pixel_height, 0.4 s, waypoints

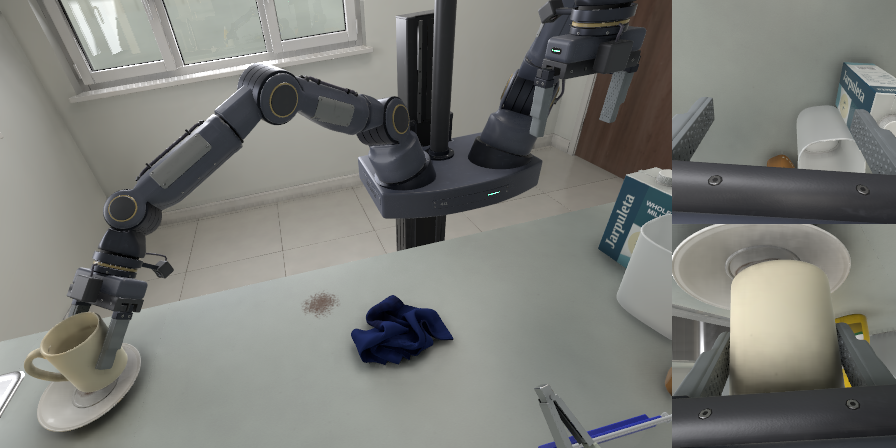R -434 416 331, -29 65 -71, 92 -1 -39, 78. L 342 218 536, 0 100 0, 98 0 20, 110. Camera 497, -7 56 82, 99 12 0

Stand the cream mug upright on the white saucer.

R068361074500507501490 L573120279
